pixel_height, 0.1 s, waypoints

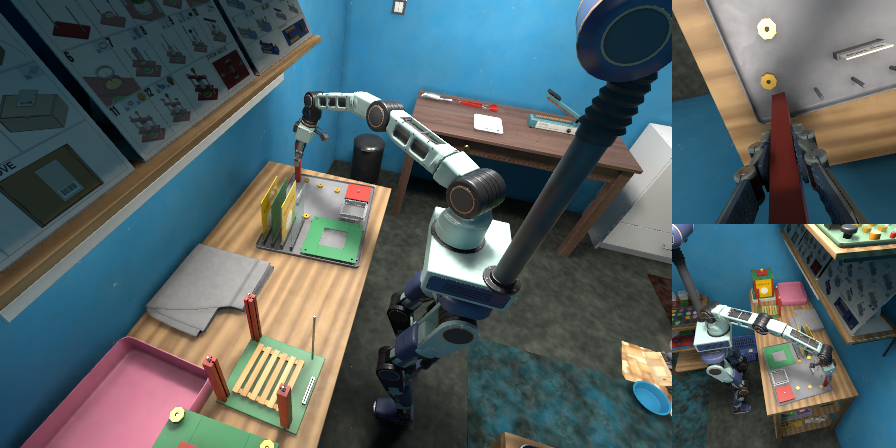R -108 811 1255, -25 97 6, -22 0 -97, 21. Base. Camera 928, 5 68 73, 100 -7 0

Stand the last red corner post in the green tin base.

R297158121499499500487 B500500500
